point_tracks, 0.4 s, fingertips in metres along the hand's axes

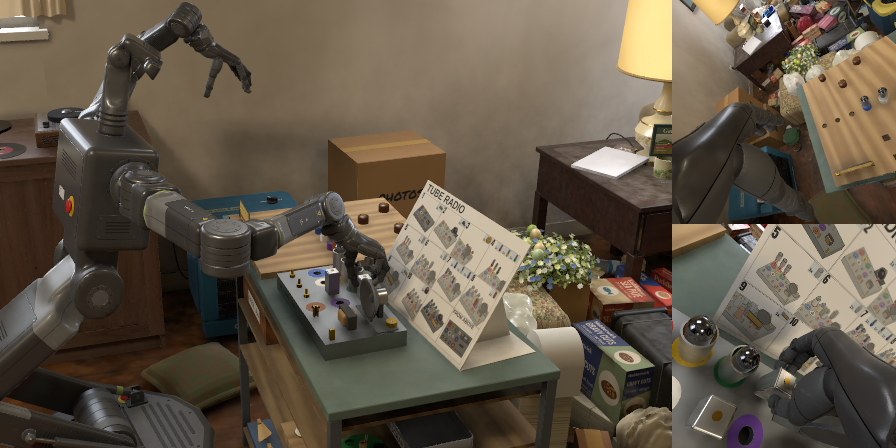R 68 130 2034, 0 92 38, 95 -13 30, 27, tips 13 24 124, 23 66 125, 5 66 125, -10 43 56, -22 42 51. L -293 -360 2379, -1 92 39, -88 18 -44, 96, tips 15 12 123, 21 -106 124, 4 -106 125, -13 -107 122, -28 -104 102. Base. Camera 1006, 1 -92 -39
0: (364.8, 231.4, 1.989)
1: (354.6, 280.7, 2.027)
2: (373.8, 277.7, 2.041)
3 thumb: (0.013, 0.024, 0.124)
4 index: (0.023, 0.066, 0.125)
5 middle: (0.005, 0.066, 0.125)
6 ring: (-0.010, 0.043, 0.056)
7 little: (-0.022, 0.042, 0.051)
10: (225.0, 45.6, 2.332)
11: (206.5, 92.3, 2.353)
12: (246.6, 87.6, 2.404)
13 thumb: (0.015, 0.012, 0.123)
14 index: (0.021, -0.106, 0.124)
15 middle: (0.004, -0.106, 0.125)
16 ring: (-0.013, -0.107, 0.122)
17 little: (-0.028, -0.104, 0.102)
base: (0.000, 0.000, 0.000)

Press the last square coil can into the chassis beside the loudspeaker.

0: (358.6, 203.4, 2.011)
1: (347.6, 253.3, 2.046)
2: (369.2, 249.1, 2.067)
3 thumb: (0.014, 0.021, 0.124)
4 index: (0.023, 0.072, 0.125)
5 middle: (0.006, 0.073, 0.125)
6 ring: (-0.010, 0.041, 0.061)
7 little: (-0.022, 0.041, 0.054)
10: (224.5, 45.5, 2.332)
11: (206.0, 92.3, 2.353)
12: (246.1, 87.5, 2.404)
base: (0.000, 0.000, -0.001)
